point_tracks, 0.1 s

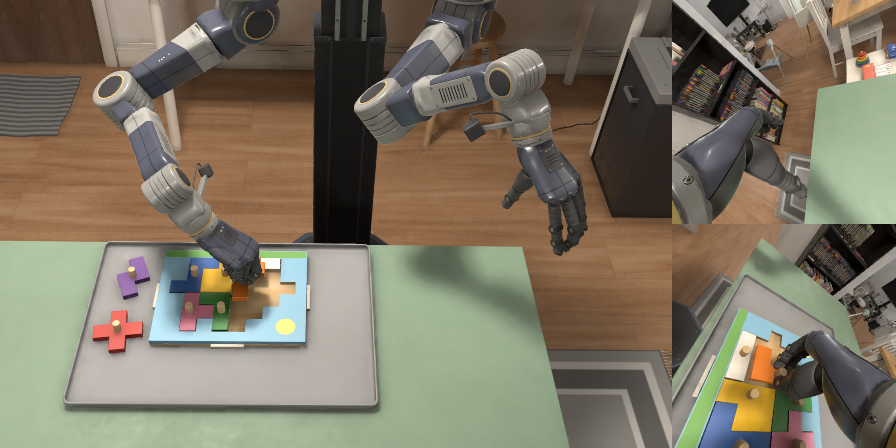R -181 96 1488, -3 70 71, 97 19 -16, 7, tips 15 34 125, 25 58 126, 6 54 125, -10 42 56, -22 42 51. L 311 0 1234, -3 70 71, -58 -59 56, 96, tips 15 12 123, 21 -106 124, 4 -106 125, -13 -107 122, -28 -104 102. Base. Camera 1990, 3 -70 -71
0: (235.5, 229.7, 1.403)
1: (232.8, 272.4, 1.490)
2: (246.3, 275.3, 1.486)
3: (0.015, 0.034, 0.125)
4: (0.025, 0.058, 0.126)
5: (0.006, 0.054, 0.125)
6: (-0.010, 0.042, 0.056)
7: (-0.022, 0.042, 0.051)
10: (550.1, 165.6, 1.149)
11: (507.1, 201.7, 1.267)
12: (560.2, 245.6, 1.202)
13: (0.015, 0.012, 0.123)
14: (0.021, -0.106, 0.124)
15: (0.004, -0.106, 0.125)
16: (-0.013, -0.107, 0.122)
17: (-0.028, -0.104, 0.102)
base: (0.000, 0.000, 0.000)

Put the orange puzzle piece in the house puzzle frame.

0: (235.0, 230.7, 1.404)
1: (234.2, 273.7, 1.490)
2: (244.2, 275.9, 1.487)
3: (0.016, 0.044, 0.122)
4: (0.023, 0.049, 0.123)
5: (0.006, 0.052, 0.124)
6: (-0.010, 0.041, 0.057)
10: (550.1, 165.5, 1.149)
11: (507.0, 201.7, 1.267)
12: (560.2, 245.5, 1.202)
